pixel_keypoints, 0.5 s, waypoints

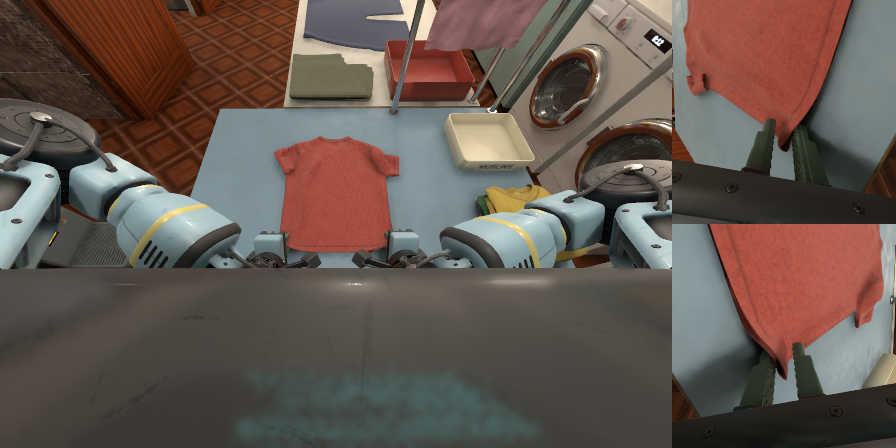R 126 42 530, 0 -28 96, 0 -96 -28, 20. L -121 47 528, 2 -28 96, 1 96 28, 20. Base. Head 0 63. Camera 1317, 0 -45 -89

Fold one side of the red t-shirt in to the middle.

R572549424555561433554533465 L427552424444564433445536464 B500500500
